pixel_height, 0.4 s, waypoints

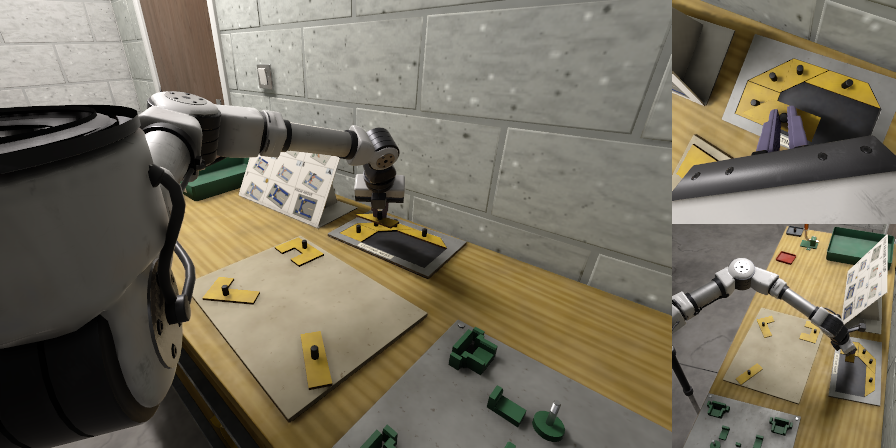R 99 380 793, 9 86 50, 99 0 -16, 12. Base. Camera 472, -1 46 89, 100 3 0

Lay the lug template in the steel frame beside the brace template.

R401220055500499500488 B500500500
